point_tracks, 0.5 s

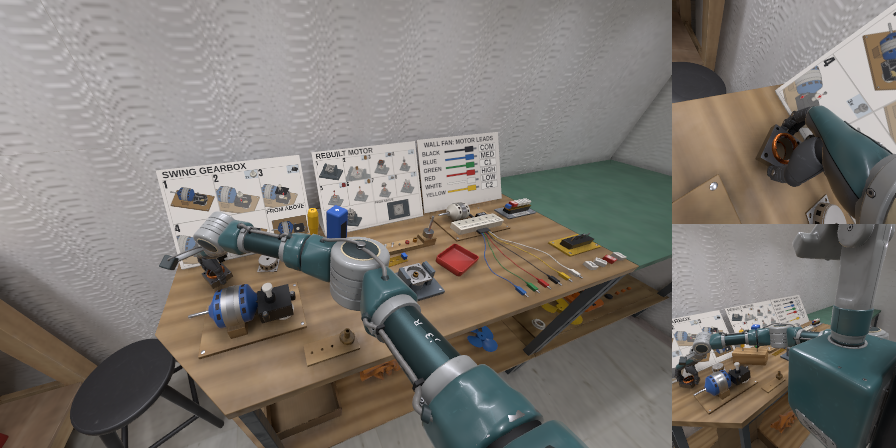R -346 144 649, 0 81 59, -76 -37 53, 54, tips 15 11 125, 24 80 125, 7 80 125, -10 40 61, -21 39 55. Base. Head -9 36. Camera 1363, 0 -81 -59
0: (200.7, 241.3, 0.578)
1: (221.8, 279.4, 0.629)
2: (209.5, 266.8, 0.668)
3: (0.015, 0.011, 0.125)
4: (0.024, 0.080, 0.125)
5: (0.007, 0.080, 0.125)
6: (-0.010, 0.040, 0.061)
7: (-0.021, 0.039, 0.055)
base: (0.000, 0.000, 0.000)
head: (-0.157, 0.628)

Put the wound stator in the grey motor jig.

0: (198.2, 234.1, 0.565)
1: (218.4, 272.4, 0.620)
2: (208.6, 262.4, 0.651)
3: (0.018, 0.052, 0.114)
4: (0.022, 0.058, 0.121)
5: (0.006, 0.059, 0.119)
6: (-0.010, 0.041, 0.057)
7: (-0.021, 0.039, 0.053)
